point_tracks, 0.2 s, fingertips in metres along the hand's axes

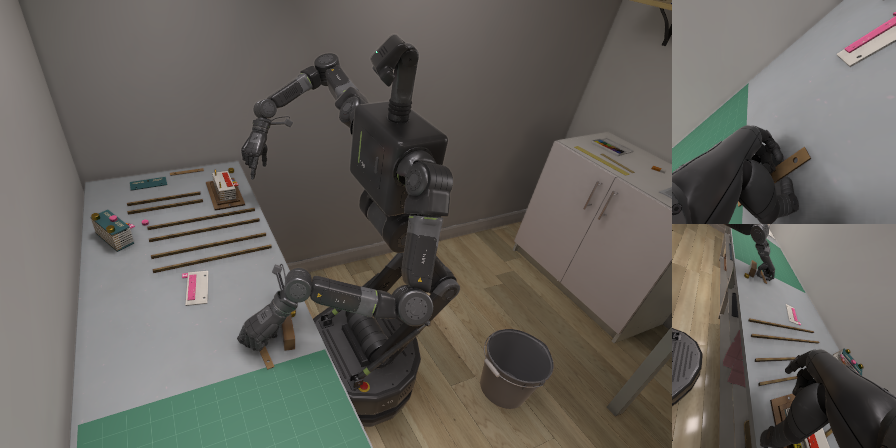R -289 -203 1631, -6 80 60, -30 56 -77, 59, tips 15 -4 124, 15 97 125, 6 43 74, -10 40 66, -22 39 59. L -210 326 1196, -8 80 60, 88 -22 41, 13, tips 17 -27 106, 18 -67 107, 6 -43 74, -10 -40 66, -21 -39 60. Base. Camera 1811, 6 -79 -61
0: (256.3, 139.4, 1.559)
1: (262.3, 163.8, 1.662)
2: (253.1, 173.7, 1.601)
3 thumb: (0.015, -0.004, 0.124)
4 index: (0.015, 0.097, 0.125)
5 middle: (0.006, 0.043, 0.074)
6 ring: (-0.010, 0.040, 0.066)
7 little: (-0.022, 0.039, 0.059)
10: (257.1, 312.2, 1.125)
11: (264.2, 339.8, 1.203)
12: (252.6, 343.9, 1.190)
13 thumb: (0.017, -0.027, 0.106)
14 index: (0.018, -0.067, 0.107)
15 middle: (0.006, -0.043, 0.074)
16 ring: (-0.010, -0.040, 0.066)
17 little: (-0.021, -0.039, 0.060)
base: (0.000, 0.000, 0.000)

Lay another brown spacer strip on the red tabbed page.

0: (256.2, 139.5, 1.559)
1: (262.3, 163.9, 1.662)
2: (253.1, 173.7, 1.601)
6 ring: (-0.010, 0.040, 0.065)
7 little: (-0.021, 0.039, 0.059)
10: (257.6, 313.8, 1.129)
11: (264.3, 341.3, 1.207)
12: (253.6, 345.1, 1.194)
13 thumb: (0.017, -0.030, 0.107)
14 index: (0.018, -0.065, 0.108)
16 ring: (-0.010, -0.040, 0.065)
17 little: (-0.021, -0.039, 0.059)
